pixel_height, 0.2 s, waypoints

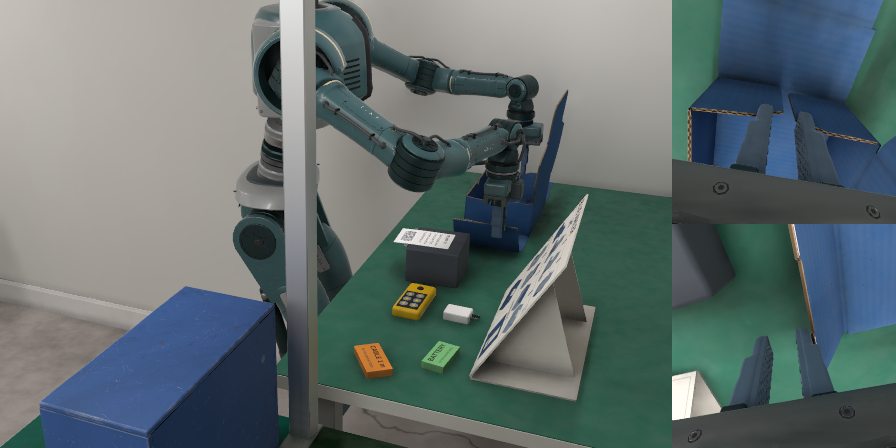R 348 675 1582, 2 100 -2, 40 1 92, 22. L 464 666 1954, 2 100 0, 92 -2 -39, 21. Base. Camera 753, 0 39 92, 100 0 0

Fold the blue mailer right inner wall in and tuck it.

R493224072499499495501 L515172076500500501501 B500500500
